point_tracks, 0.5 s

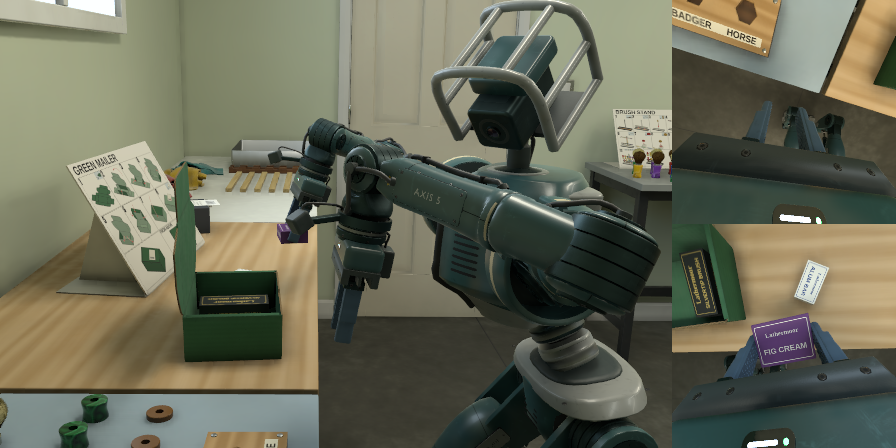R -92 15 1426, -35 92 15, -20 -24 95, 69. L 8 133 897, -19 96 21, -10 -23 97, 34. Base. Camera 481, 2 -97 -23
0: (310.9, 176.1, 1.407)
1: (293.7, 235.8, 1.384)
2: (287.7, 225.2, 1.468)
10: (359.3, 237.3, 0.872)
11: (338.6, 317.9, 0.923)
12: (343.3, 333.6, 0.871)
base: (0.000, 0.000, 0.000)

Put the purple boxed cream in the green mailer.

0: (298.7, 191.7, 1.288)
1: (278.6, 257.0, 1.265)
2: (274.6, 244.6, 1.349)
10: (359.2, 237.0, 0.872)
11: (338.5, 317.6, 0.923)
12: (343.2, 333.3, 0.871)
